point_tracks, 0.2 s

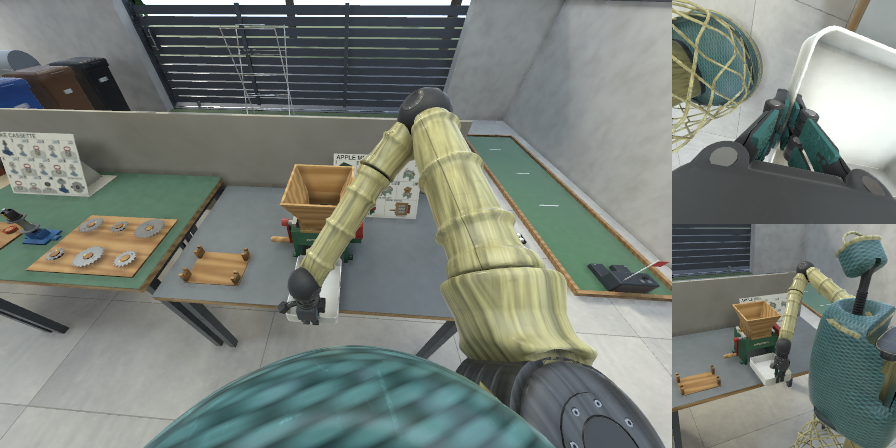R -80 310 733, -1 69 73, 7 -72 69, 3. Base. Head -19 46. Camera 792, 0 -70 -72
0: (307.4, 302.0, 0.646)
1: (309.9, 321.4, 0.725)
2: (310.9, 314.4, 0.740)
base: (0.000, 0.000, 0.000)
head: (-0.331, 0.799)

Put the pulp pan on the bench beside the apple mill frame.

0: (308.9, 298.8, 0.656)
1: (311.3, 317.6, 0.737)
2: (312.1, 311.6, 0.751)
